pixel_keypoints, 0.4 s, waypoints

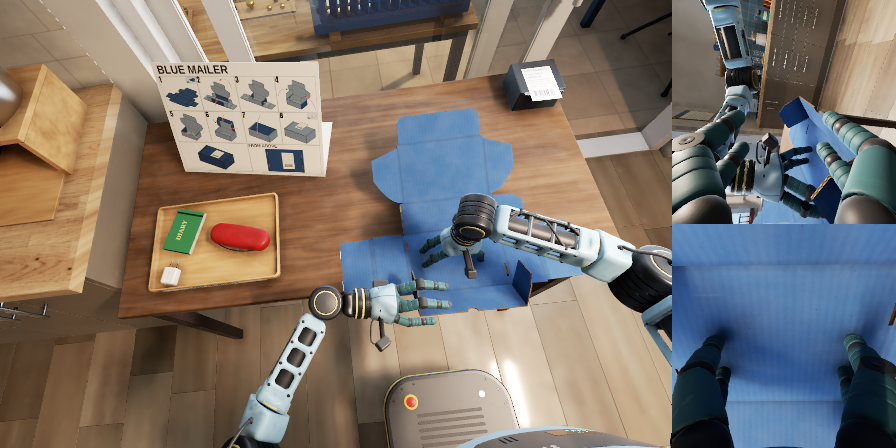R 282 73 862, 10 40 91, -99 11 6, 112, tips 18 -66 132, 19 66 131, -19 66 131, -19 -66 131. L 199 161 709, 100 3 6, -6 56 83, 74, tips 18 45 131, 19 -45 131, -19 -45 131, -19 43 131. Base. Camera 859, -10 -40 -91

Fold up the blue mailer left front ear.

R625519509638541508589550507t500502500i500498501m500497501r500505501 L534565535586588527597543543t500500500i500499500m500500500r500505500 B500500500
